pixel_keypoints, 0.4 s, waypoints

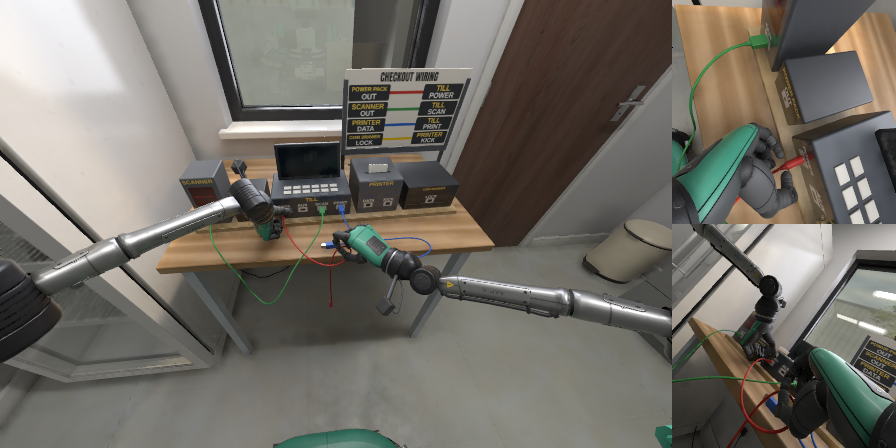R 4 60 570, -57 16 80, -50 -84 -19, 0, tips 17 38 107, 19 51 109, 7 45 64, -10 43 56, -22 42 51. L -150 -16 661, 54 -3 84, 72 -51 -47, 10, tips 18 -29 106, 18 -65 108, 7 -43 74, -10 -40 66, -21 -39 59. Base. Head -6 34. Camera 1283, 1 -73 -68

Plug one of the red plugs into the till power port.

R533527500t501506497i501495497m500500500r500500500l501500500 L415492497453488497447496497t500500500i500500500m500500500l500500500 B500500500 E500500
